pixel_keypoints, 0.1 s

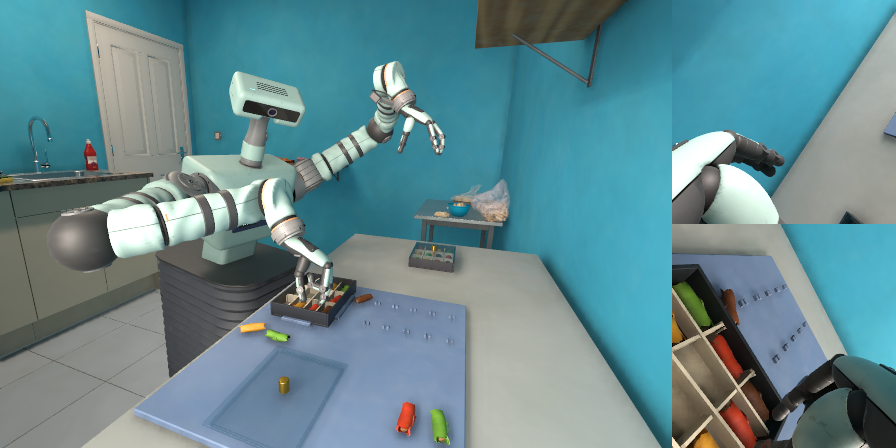R -44 137 604, -9 100 2, 94 9 -32, 11, tips 13 22 105, 13 56 106, 6 37 59. L 209 -187 825, -2 97 24, -82 -15 55, 81, tips 13 10 103, 18 -89 104, 3 -90 105. Camera 329, 2 -97 -24

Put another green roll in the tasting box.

R491512457476610455495615453t500499500i499501500m500499502 L585313500
